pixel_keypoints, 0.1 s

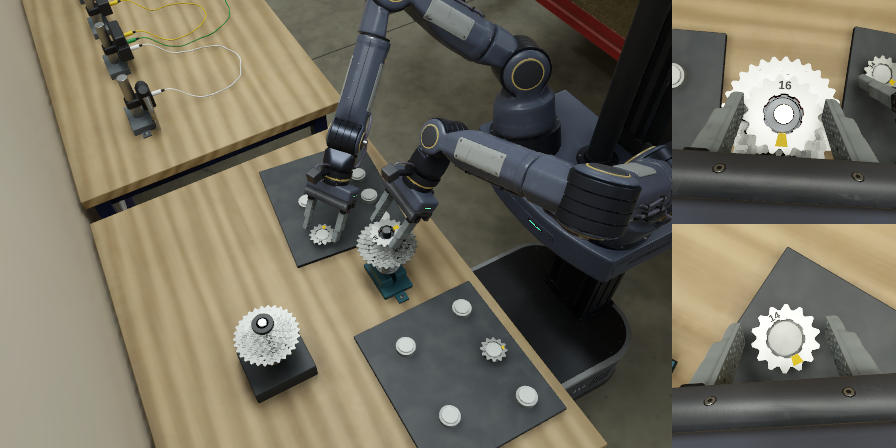R -33 14 1370, -24 90 37, -84 -38 39, 68. L 99 10 1190, -42 73 54, -43 -69 58, 65. Base. Camera 1123, -8 -62 -78

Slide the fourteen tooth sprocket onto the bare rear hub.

R497437503 L578438501541487499558527503 B500500500
